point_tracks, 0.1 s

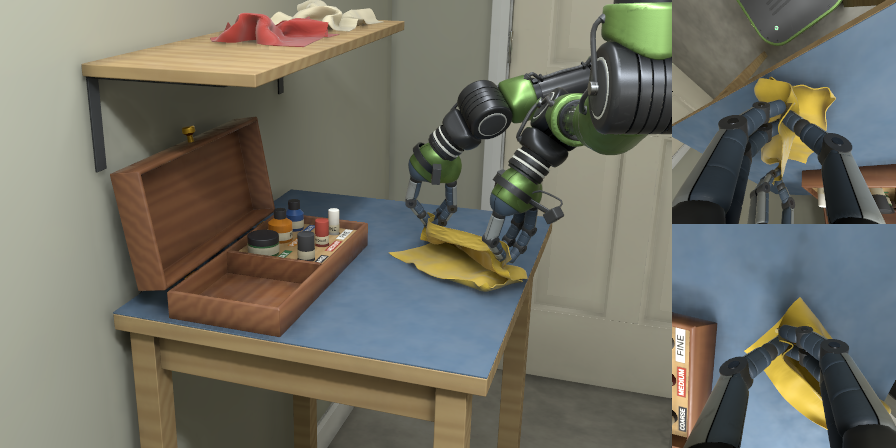R 168 -8 1525, -3 82 57, 100 6 -3, 0, tips 0 -2 145, 12 3 146, -12 6 147. L 273 44 1375, -5 81 59, -82 30 -48, 0, tips 0 6 146, 12 -7 148, -12 -3 147. Base. Camera 559, 0 -94 -33
0: (434.6, 160.7, 1.457)
1: (422.7, 218.1, 1.525)
2: (433.8, 218.7, 1.524)
3: (0.000, -0.002, 0.145)
4: (0.012, 0.003, 0.146)
5: (-0.012, 0.006, 0.147)
10: (516.4, 188.5, 1.304)
11: (498.8, 251.8, 1.370)
12: (507.8, 247.9, 1.380)
13: (0.000, 0.006, 0.146)
14: (0.012, -0.007, 0.148)
15: (-0.012, -0.003, 0.147)
base: (0.000, 0.000, 0.000)

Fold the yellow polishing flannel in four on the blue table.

0: (419.6, 175.7, 1.446)
1: (412.3, 231.6, 1.518)
2: (423.6, 231.0, 1.519)
3: (0.000, 0.025, 0.127)
4: (0.012, -0.017, 0.135)
5: (-0.012, -0.018, 0.134)
10: (500.8, 205.7, 1.293)
11: (487.5, 266.7, 1.364)
12: (496.5, 261.9, 1.373)
13: (0.000, -0.023, 0.127)
14: (0.012, 0.020, 0.134)
15: (-0.012, 0.020, 0.134)
